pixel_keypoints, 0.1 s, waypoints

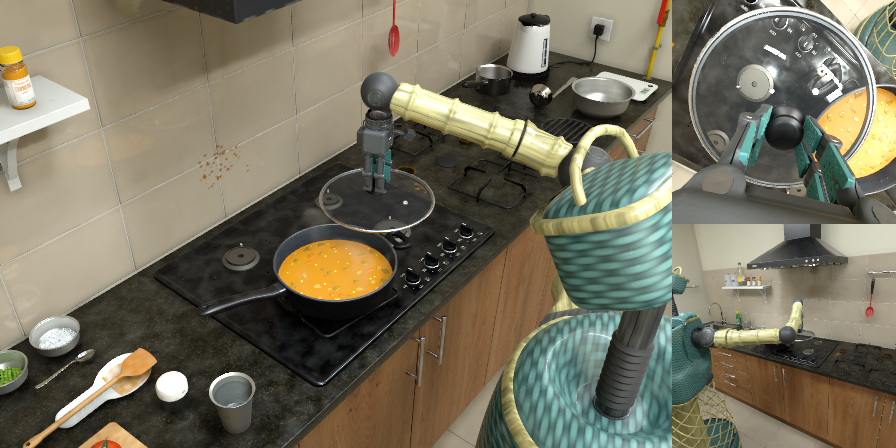R 100 -109 1668, 1 82 57, -34 54 -77, 42. Base. Camera 1098, -1 -81 -58

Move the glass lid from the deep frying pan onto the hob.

R549355517547414512542428516 B500500500
